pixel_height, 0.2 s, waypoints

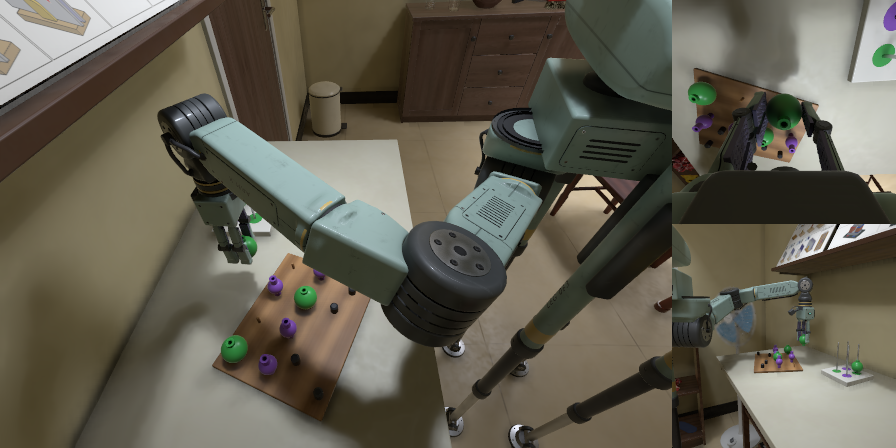R -196 449 382, 0 100 0, 11 0 99, 44. Base. Camera 583, -3 72 69, 100 4 0

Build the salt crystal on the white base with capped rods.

R240218154500500500496 B500500500
